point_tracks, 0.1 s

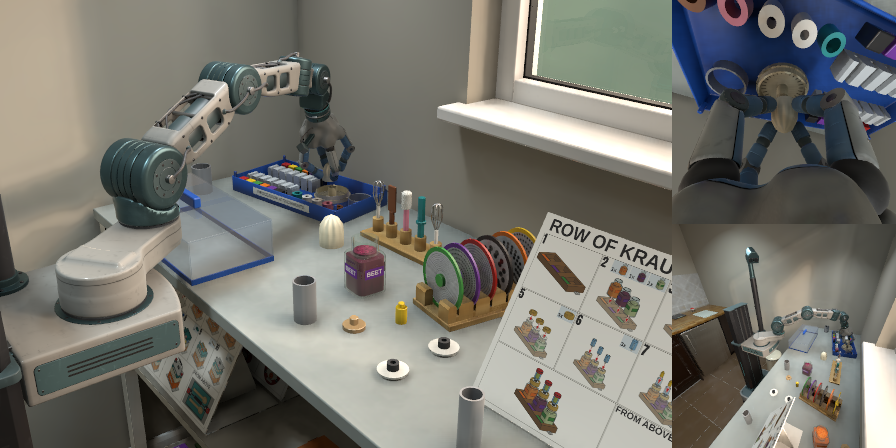R -16 -136 1911, 16 74 66, -34 -58 74, 34, tips 0 -26 157, 27 0 157, 0 27 157, -27 0 157. Base. Camera 701, -1 -92 -39
0: (320.4, 128.3, 1.833)
1: (332.5, 173.8, 1.891)
2: (325.0, 162.2, 1.932)
3: (0.000, -0.026, 0.157)
4: (0.027, 0.000, 0.157)
5: (0.000, 0.027, 0.157)
6: (-0.027, 0.000, 0.157)
base: (0.000, 0.000, 0.000)

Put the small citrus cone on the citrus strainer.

0: (322.1, 129.0, 1.836)
1: (333.4, 172.6, 1.901)
2: (328.0, 164.1, 1.930)
3: (0.000, -0.022, 0.155)
4: (0.021, 0.000, 0.154)
5: (0.000, 0.019, 0.154)
6: (-0.020, 0.000, 0.155)
